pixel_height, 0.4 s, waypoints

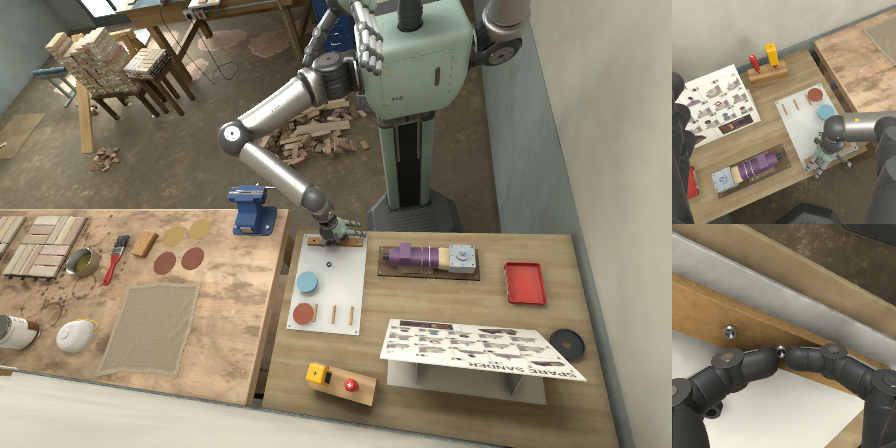R -214 1073 540, 2 100 2, 92 -3 40, 3, tips 0 -13 128, 23 94 136, 0 8 130, -23 93 137. L -76 380 566, -35 61 -71, -83 15 53, 126, tips 0 76 145, 23 -74 147, 0 -74 147, -23 -74 147. Base. Camera 1087, -18 85 49, 98 21 0

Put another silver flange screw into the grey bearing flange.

R343237074500501499497t500504498i500491505m500493497r500493504 L337060708 B500500500
